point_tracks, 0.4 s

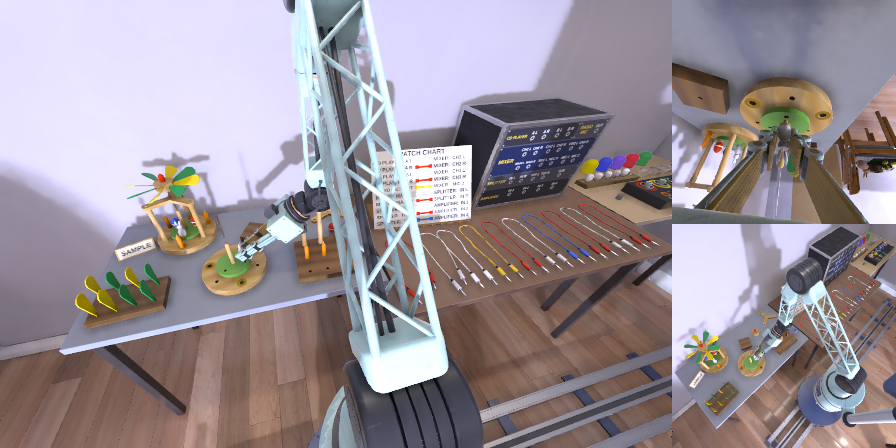R -307 91 874, -76 54 36, 9 64 -77, 23. Base. Camera 722, 0 -77 -64
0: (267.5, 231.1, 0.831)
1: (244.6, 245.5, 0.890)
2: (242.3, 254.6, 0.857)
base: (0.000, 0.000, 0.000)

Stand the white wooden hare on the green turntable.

0: (270.9, 237.5, 0.851)
1: (246.7, 251.2, 0.903)
2: (244.9, 258.3, 0.877)
